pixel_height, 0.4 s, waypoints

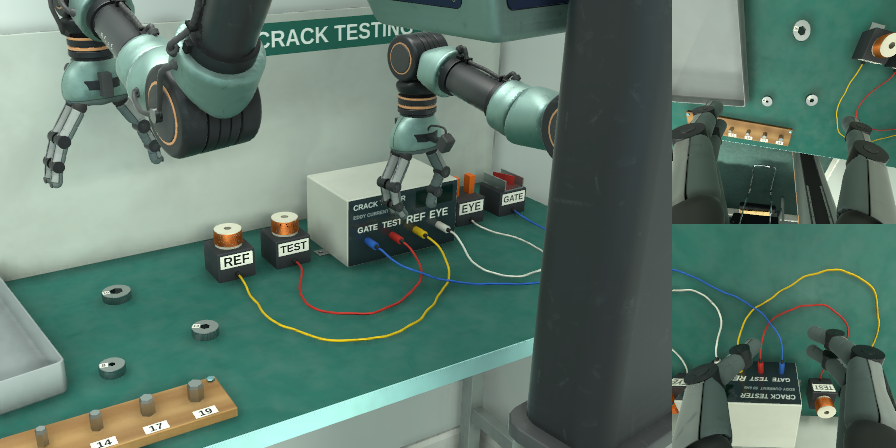R 124 452 1174, 1 100 -2, -82 0 -57, 51, tips 0 -35 146, 12 33 147, -12 33 147. L -320 337 1035, 0 100 0, 79 0 61, 126, tips 0 75 145, 12 -74 147, -12 -74 147. Base. Camera 616, 0 38 92, 100 0 0

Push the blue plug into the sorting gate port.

done
